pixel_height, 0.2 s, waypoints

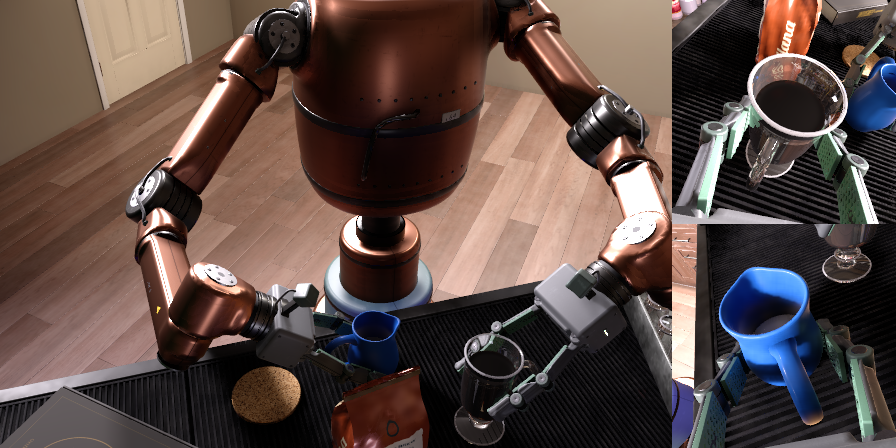R 48 695 613, 82 56 10, 12 0 -99, 72. L 190 641 521, -75 59 -31, -39 0 92, 65. Camera 737, -1 59 81, 100 1 0

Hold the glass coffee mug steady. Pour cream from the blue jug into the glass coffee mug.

R377341081500501500490 L487383095500499499496
